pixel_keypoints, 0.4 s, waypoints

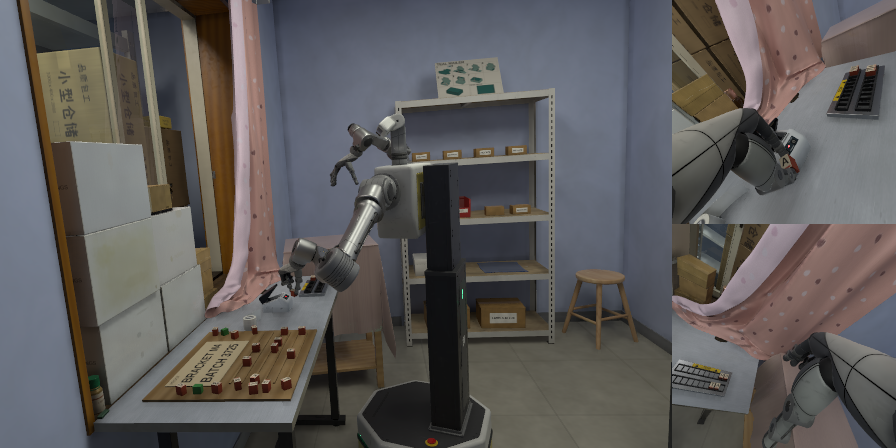R 41 -199 2146, 7 99 14, -90 0 43, 104, tips 9 -10 133, 25 112 135, 7 113 135, -11 113 131. L -169 265 1778, 7 94 32, 71 17 -68, 7, tips 16 -35 134, 16 -68 135, 7 -48 67, -11 -47 60. Base. Camera 598, -7 -99 -14

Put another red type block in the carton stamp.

R506400501519437501496438501t500500500 L466544583468581588465580580t501481494i503518493m500500500r500501500 B500500500
